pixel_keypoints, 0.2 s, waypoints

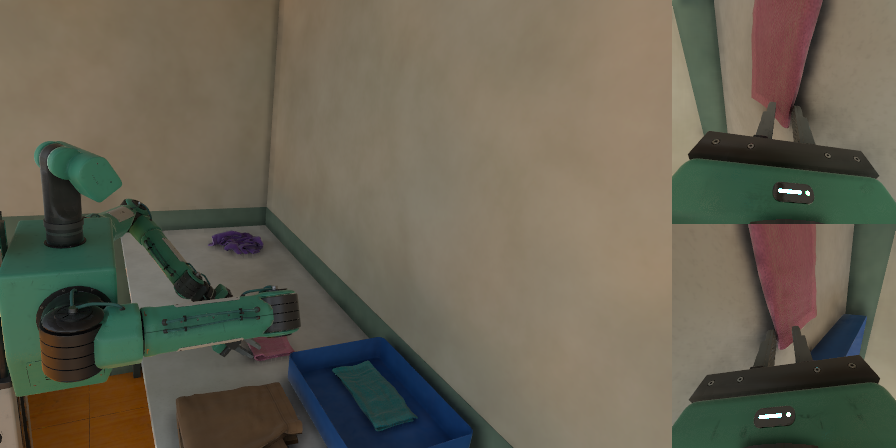R -253 383 1468, 61 58 54, 66 -75 4, 24. L -338 313 1643, 62 58 53, -67 74 -3, 24. Base. Camera 889, 11 -94 -32

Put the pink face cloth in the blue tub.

R385658497408694496417678497 L371608497393643497402628497 B500500500
